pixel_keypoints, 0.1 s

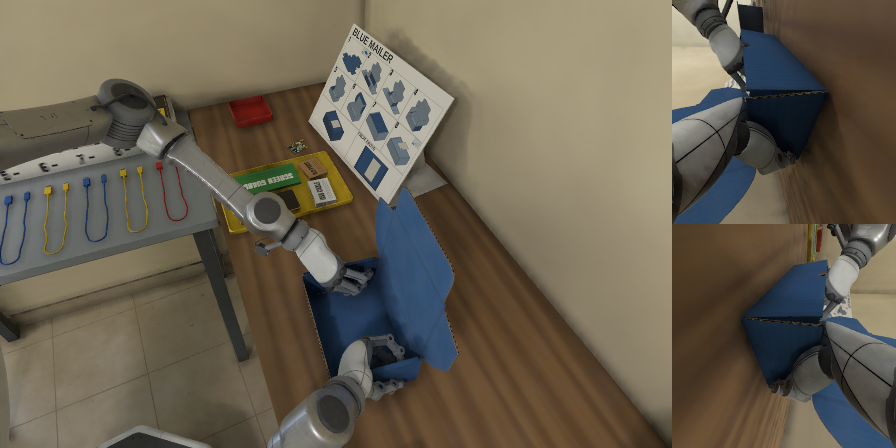R 101 263 798, 77 30 56, -21 -71 67, 6, tips 15 31 135, 26 53 132, 7 55 126, -16 55 122. L 44 108 938, 73 20 65, -37 -69 63, 6, tips 16 -38 135, 25 -60 132, 10 -61 131, -14 -61 125. Base. Camera 795, -1 -68 -74

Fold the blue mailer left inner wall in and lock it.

R510704489563735487558709493t500498500i500498499m499498499r501500499 L479559492519565497525583494t500503500i499502499m500502500r501499500 B500500500
